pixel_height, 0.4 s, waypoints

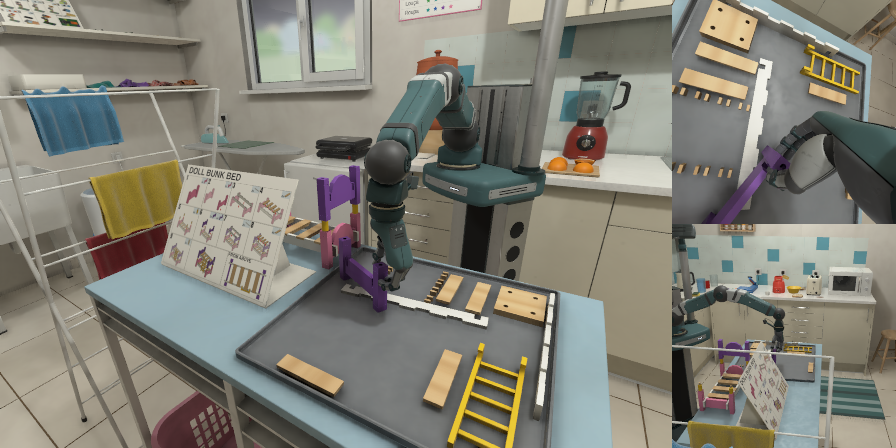R 80 359 628, -29 80 53, 38 60 -71, 26, tips 15 27 124, 21 67 126, 4 68 125. Base. Camera 462, -2 37 93, 100 4 0

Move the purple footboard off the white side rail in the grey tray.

R381270102500500500478t501515497i500488497m500494498 B500500500
